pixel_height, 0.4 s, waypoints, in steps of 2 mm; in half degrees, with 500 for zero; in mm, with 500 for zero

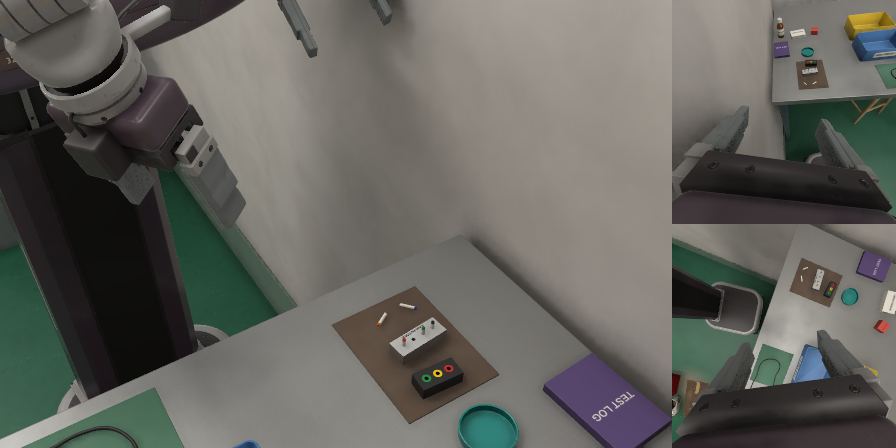R -142 375 481, 24 95 22, 87 -11 -48, 89. L 2 411 860, 42 62 -66, -90 22 -37, 94. Camera 1470, -2 65 76, 100 3 0

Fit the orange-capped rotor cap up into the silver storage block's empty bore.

R284228521506500500491 L347028529
